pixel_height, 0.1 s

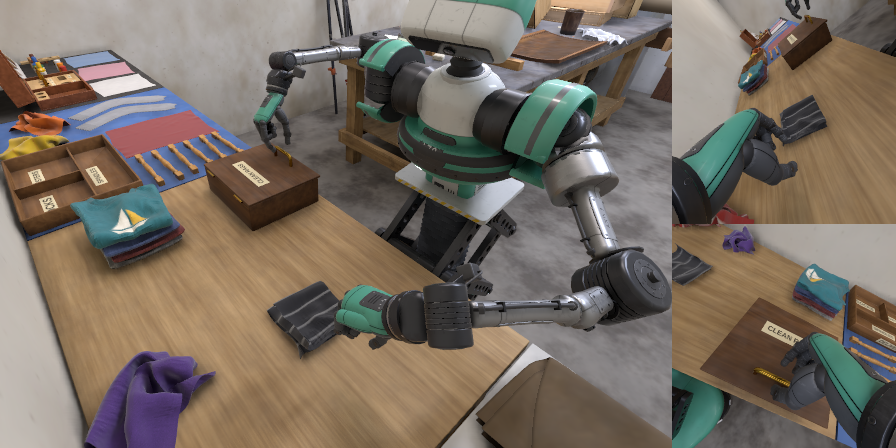R -159 498 978, 29 95 -11, -75 15 -64, 20, tips 15 23 124, 15 71 125, 7 44 74, -10 40 66, -21 39 60. L 45 527 371, -10 99 11, 71 14 -69, 21, tips 15 -22 125, 15 -71 126, 6 -44 74, -10 -40 66, -21 -39 59. Base. Camera 641, 0 63 78, 100 0 0

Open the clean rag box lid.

R281150124500500500499t500500500i500500500m500500500l499500500 L362330114500500500499t500500500i500500500m500500500l500500500 B500500500
